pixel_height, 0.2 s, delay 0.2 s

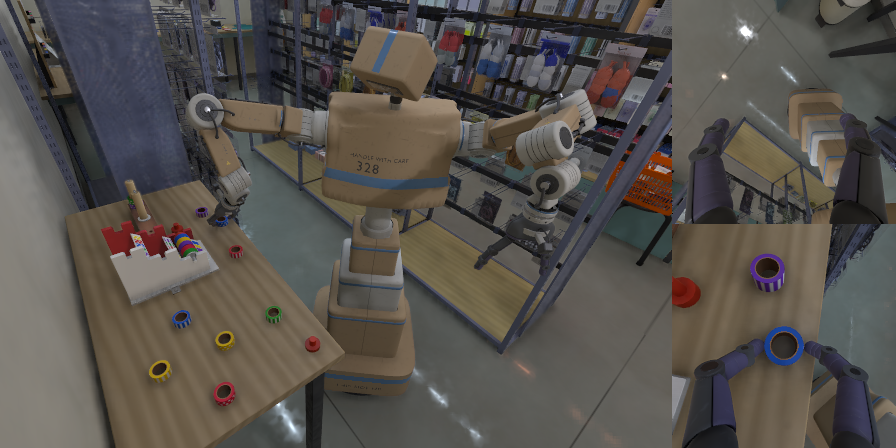R -384 755 1002, -41 82 40, 70 0 72, 47, tips 0 -31 146, 0 32 146. L 437 537 572, 0 100 0, -100 0 8, 126, tips 0 75 146, 0 -74 147. Base. Camera 772, 3 60 80, 100 -5 0

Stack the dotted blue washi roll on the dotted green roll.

R221219016500500500479t500506500i500494500 L510266235 B500500500
